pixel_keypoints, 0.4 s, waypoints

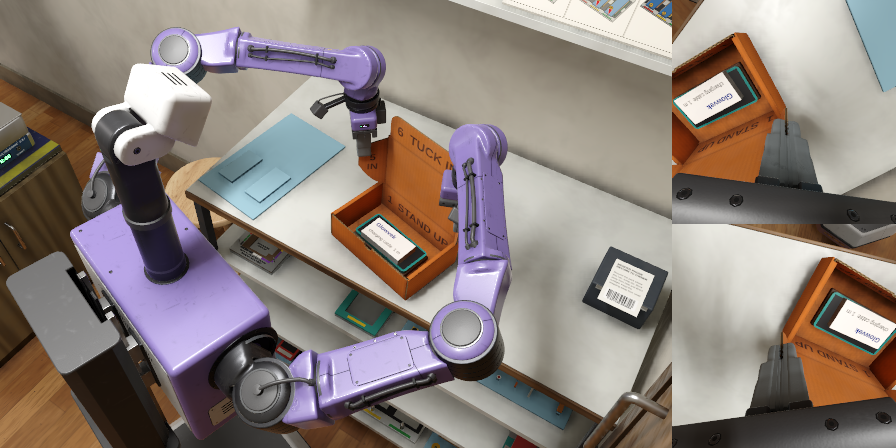R 237 -1 1233, 2 59 80, -98 -15 13, 2. L 58 -158 1364, 6 63 77, -7 -77 63, 2. Base. Camera 1131, 0 -64 -77

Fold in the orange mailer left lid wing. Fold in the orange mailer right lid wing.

R620438501622501500607494504 L525333491524389495529402493 B500500500
